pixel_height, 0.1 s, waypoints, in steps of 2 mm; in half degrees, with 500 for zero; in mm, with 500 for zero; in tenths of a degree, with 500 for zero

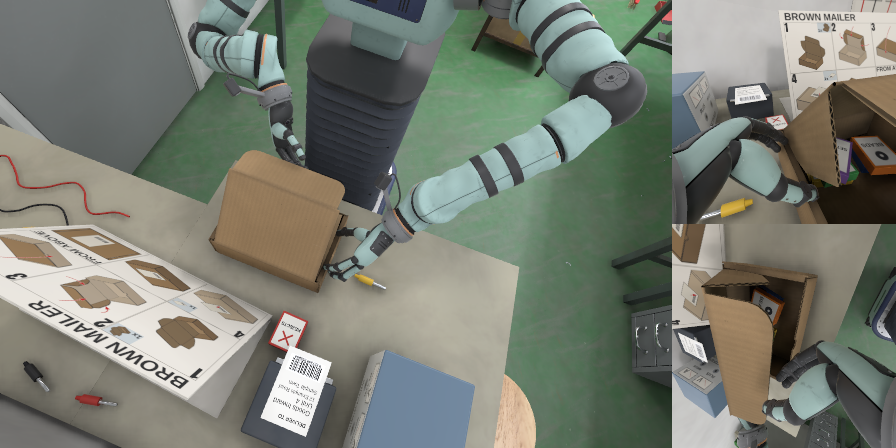R -15 537 373, 53 -5 -85, -3 100 -8, 26, tips 12 19 104, 15 57 105, 3 58 105. L 62 624 236, -63 74 24, 32 -3 95, 60, tips 18 -5 105, 20 -78 105, 4 -78 105. Base. Camera 1552, 9 90 42, 100 -10 0

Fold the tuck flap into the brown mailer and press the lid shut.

R302154513527506491514t500493500i502509500m500509500 L335250461502500499504t495504500i498501500m500499500 B500500500
